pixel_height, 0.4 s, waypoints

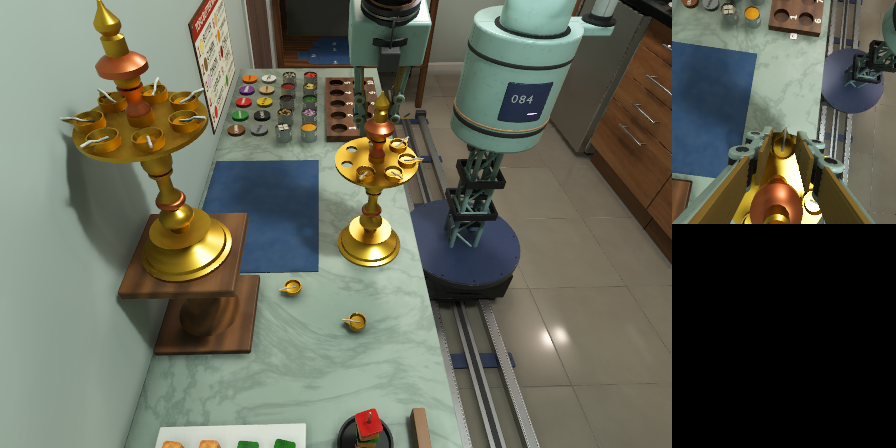R 82 437 738, -1 97 25, 100 0 3, 34. Camera 726, 1 70 71, 100 -1 0

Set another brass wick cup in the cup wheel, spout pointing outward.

R374125280500500500491
